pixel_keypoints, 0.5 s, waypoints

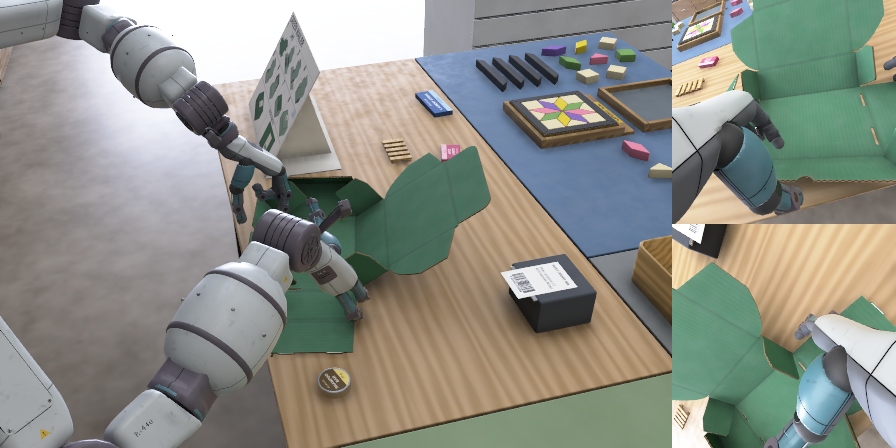R 2 45 1365, 4 -32 95, 44 86 27, 119, tips 21 -42 132, 30 157 133, 6 180 120. L -155 -23 1530, -3 94 35, -93 10 -35, 39, tips 21 -17 153, 22 -99 154, 9 -54 93. Base. Camera 941, -4 -82 -58

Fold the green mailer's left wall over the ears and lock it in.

R480592515469506513500600513t500500501i500501500m498476515 L433424521417506520447502520t500500500i500500500m500500500
